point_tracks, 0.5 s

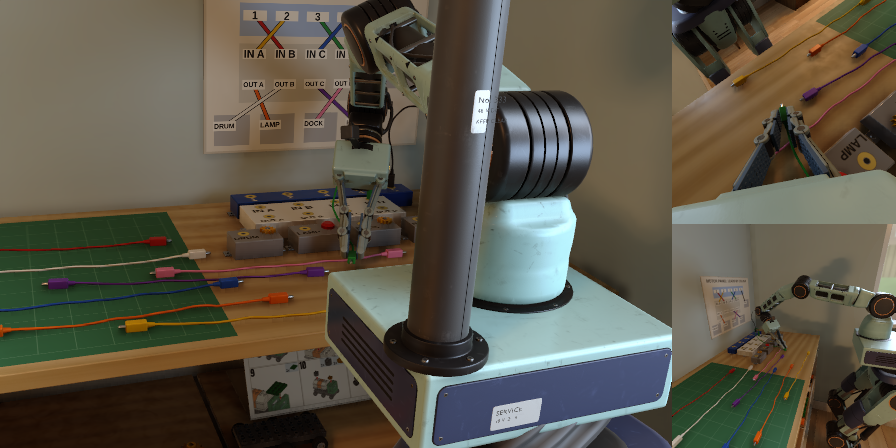R 28 34 1286, -10 89 -44, -99 -8 6, 12. Base. Camera 501, 6 -94 -34
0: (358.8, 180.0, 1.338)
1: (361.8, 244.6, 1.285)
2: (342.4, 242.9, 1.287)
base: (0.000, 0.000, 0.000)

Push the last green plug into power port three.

0: (362.5, 131.4, 1.314)
1: (362.5, 201.8, 1.291)
2: (350.2, 200.8, 1.292)
